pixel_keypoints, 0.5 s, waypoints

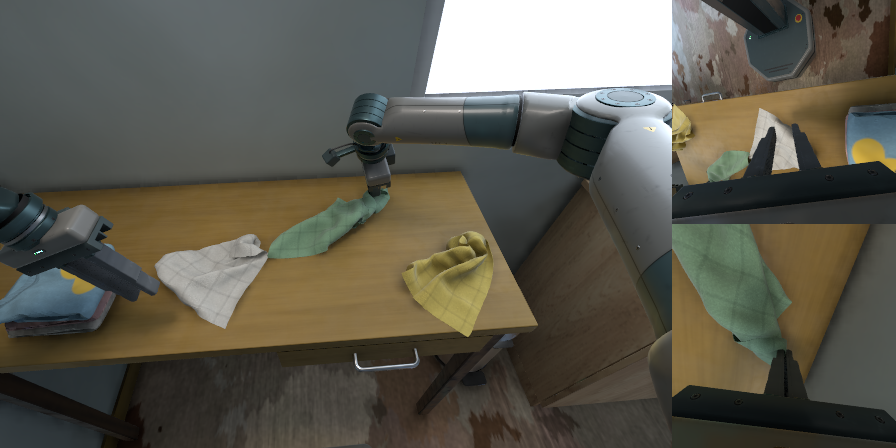R 96 -84 811, 14 38 91, -18 -90 40, 2. L -320 107 539, 37 59 72, -92 30 23, 30. Base. Head -5 49. Camera 1422, 0 -66 -75

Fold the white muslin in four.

R536409500539457497536439502 L236537500 B500500500 E500500
